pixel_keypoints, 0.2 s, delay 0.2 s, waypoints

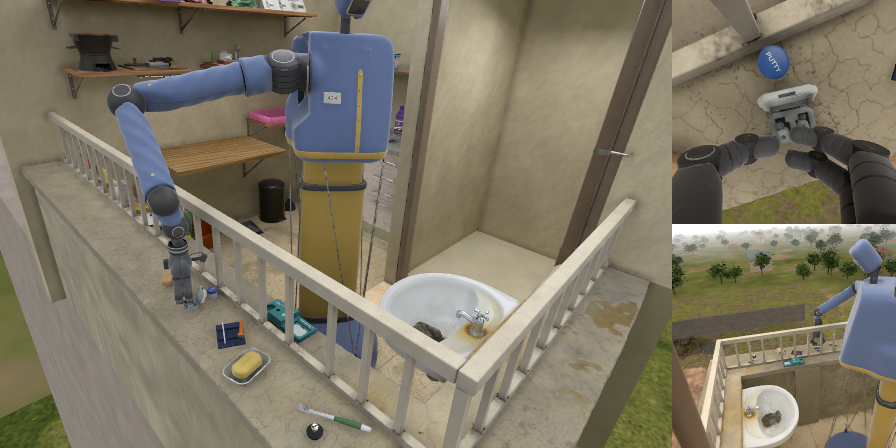R -512 248 1361, -6 90 43, 35 42 -84, 8, tips 0 -16 159, 15 15 160, -15 12 159. Base. Camera 1693, 5 -90 -43

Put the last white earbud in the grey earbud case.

R345566503349609499349613506t500501499i500496498m500500500 B500500500
